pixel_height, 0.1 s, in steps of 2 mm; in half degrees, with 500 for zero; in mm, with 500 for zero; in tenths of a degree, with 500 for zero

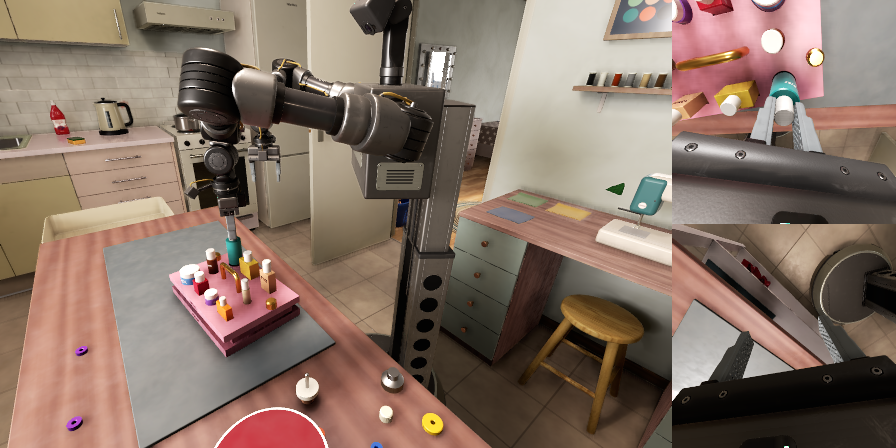R -259 371 1180, 0 100 0, 100 0 5, 80. L -281 407 795, 0 100 -1, -34 1 94, 21. Base. Camera 1413, 1 43 90, 100 -2 0

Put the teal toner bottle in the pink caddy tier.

R265177521 L231234499500500500494 B500500500
